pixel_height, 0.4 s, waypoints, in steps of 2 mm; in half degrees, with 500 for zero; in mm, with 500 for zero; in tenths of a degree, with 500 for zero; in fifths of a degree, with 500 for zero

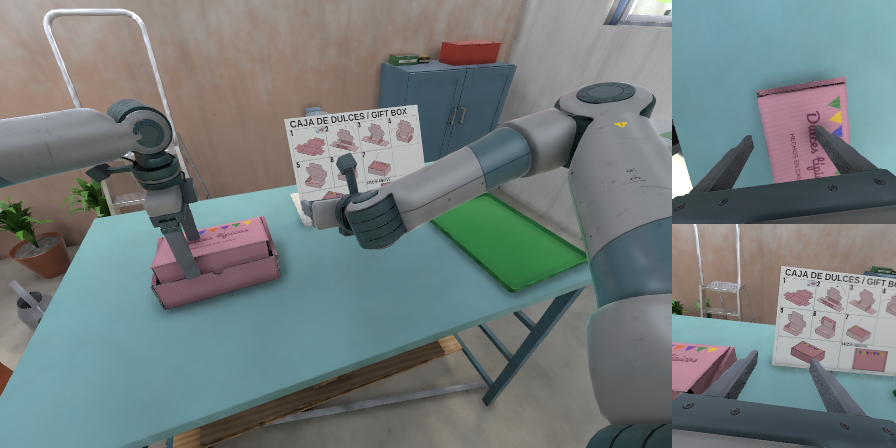R -21 359 550, -30 44 85, 95 4 32, 90. L -296 406 435, 0 100 1, -36 -1 93, 108. Base. Head -21 37. Camera 1313, 0 61 79, 100 0 0

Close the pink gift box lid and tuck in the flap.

R326201478 L194274444496500499500 B500500500
